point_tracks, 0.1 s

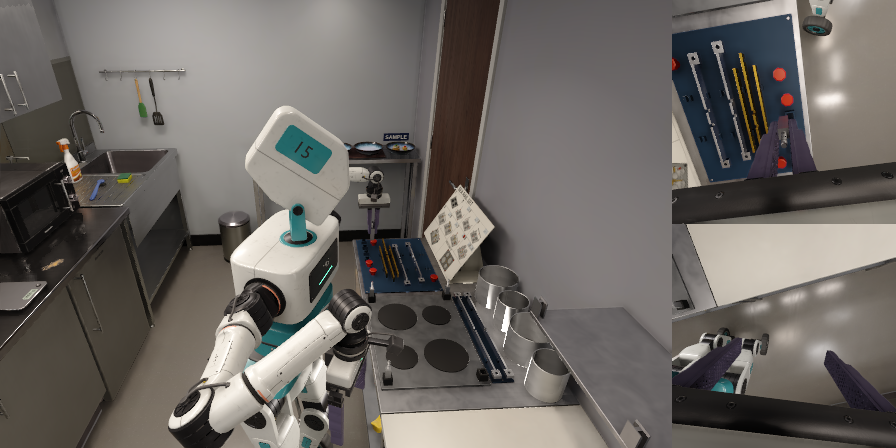R 27 380 846, 1 88 47, -35 45 -82, 128. L 159 27 1785, 0 88 48, -100 2 -4, 15. Base. Camera 1046, -1 -88 -47
0: (348.4, 366.0, 0.789)
1: (358.8, 380.3, 0.907)
2: (335.4, 439.3, 0.785)
10: (372.7, 204.5, 1.727)
11: (367.5, 229.4, 1.784)
12: (375.5, 229.2, 1.785)
base: (0.000, 0.000, 0.000)

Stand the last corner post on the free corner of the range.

0: (348.6, 366.1, 0.789)
1: (358.9, 380.4, 0.907)
2: (335.5, 439.5, 0.785)
10: (378.9, 209.1, 1.684)
11: (375.1, 234.4, 1.741)
12: (379.8, 234.3, 1.742)
